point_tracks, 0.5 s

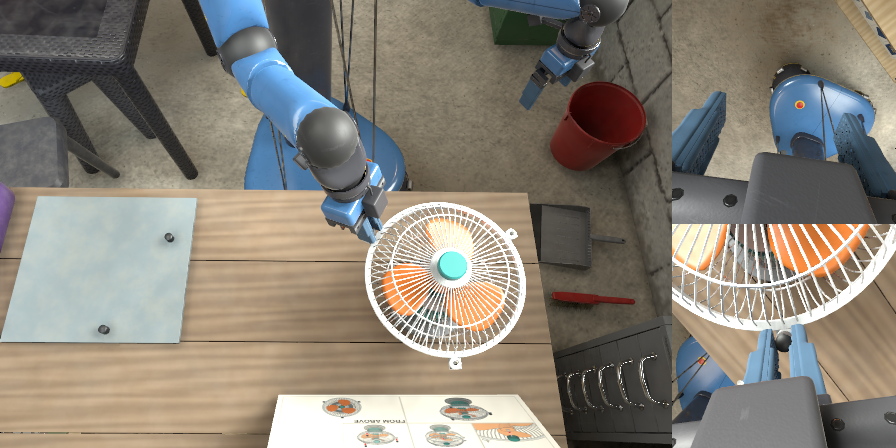R 53 8 790, 29 51 81, -47 81 -34, 14. L 426 -273 1005, -2 38 92, -82 52 -23, 94. Base. Camera 918, 2 -38 -92
0: (348.4, 185.0, 0.693)
1: (373.1, 219.5, 0.796)
2: (363.5, 236.8, 0.784)
10: (571.9, 46.4, 0.894)
11: (524.2, 101.5, 0.992)
12: (565.0, 75.9, 1.018)
base: (0.000, 0.000, 0.000)

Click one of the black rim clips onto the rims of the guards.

0: (347.4, 189.4, 0.706)
1: (370.0, 226.3, 0.806)
2: (364.4, 236.4, 0.799)
10: (571.8, 46.3, 0.894)
11: (524.1, 101.5, 0.992)
12: (564.9, 75.8, 1.018)
